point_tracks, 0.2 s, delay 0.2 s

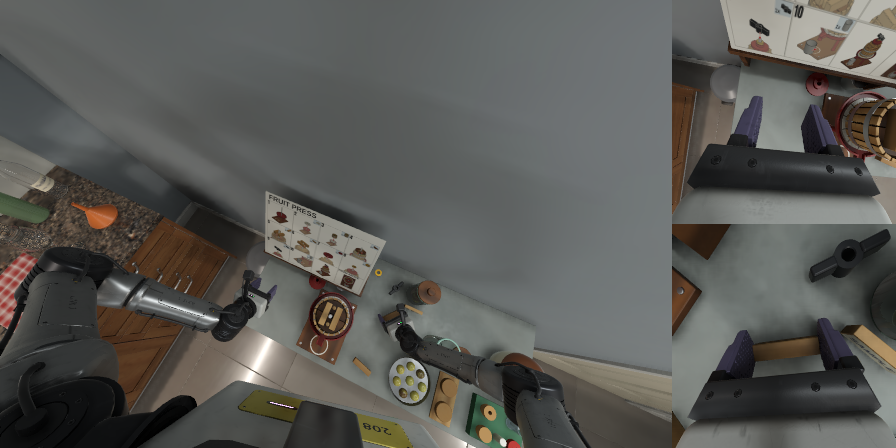R 224 374 924, -25 -24 94, 92 -37 15, 75. L -238 215 756, 25 -27 93, 92 37 -14, 50. Base. Head 11 69. Camera 1023, 0 -36 -93
0: (404.9, 334.1, 0.811)
1: (379.0, 318.7, 0.917)
2: (399.3, 308.7, 0.931)
10: (241.8, 308.9, 0.645)
11: (273.6, 290.8, 0.751)
12: (255.5, 282.3, 0.761)
base: (0.000, 0.000, 0.000)
head: (0.195, 1.199)

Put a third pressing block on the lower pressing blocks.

0: (406.3, 334.5, 0.794)
1: (380.8, 318.2, 0.901)
2: (399.3, 309.1, 0.913)
10: (241.7, 308.7, 0.645)
11: (273.5, 290.7, 0.751)
12: (255.4, 282.2, 0.761)
